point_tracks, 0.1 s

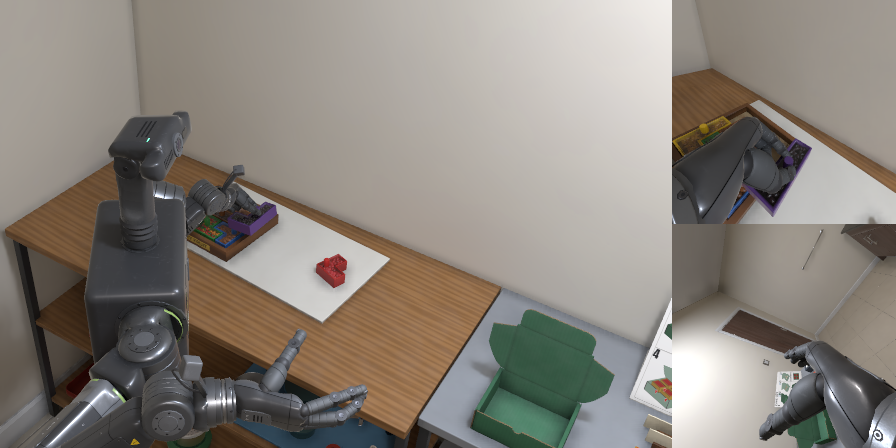R -10 195 1128, 70 -51 49, 70 61 -37, 96, tips 15 -12 123, 21 106 124, 4 106 125, -13 107 122, -28 104 102. L -220 -42 2234, 65 47 60, 32 54 -78, 4, tips 15 -32 124, 16 -57 126, 7 -45 63, -10 -42 56, -22 -42 51. Base. Camera 1474, 7 -79 -61
0: (262.7, 419.0, 1.069)
1: (298.6, 336.5, 1.150)
2: (357.5, 392.8, 1.107)
3: (0.015, -0.012, 0.123)
4: (0.021, 0.106, 0.124)
5: (0.004, 0.106, 0.125)
6: (-0.013, 0.107, 0.122)
7: (-0.028, 0.104, 0.102)
10: (222.3, 185.7, 2.162)
11: (255.5, 209.9, 2.224)
12: (253.3, 205.2, 2.243)
13: (0.015, -0.032, 0.124)
14: (0.016, -0.057, 0.126)
15: (0.007, -0.045, 0.063)
16: (-0.010, -0.042, 0.056)
17: (-0.022, -0.042, 0.051)
base: (0.000, 0.000, 0.000)

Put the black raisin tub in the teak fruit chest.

0: (262.6, 419.1, 1.069)
1: (298.6, 336.5, 1.150)
2: (357.4, 392.8, 1.107)
10: (223.9, 185.3, 2.160)
11: (255.4, 206.1, 2.237)
12: (252.3, 202.5, 2.251)
13: (0.017, -0.043, 0.121)
14: (0.018, -0.047, 0.122)
16: (-0.010, -0.041, 0.057)
17: (-0.021, -0.041, 0.052)
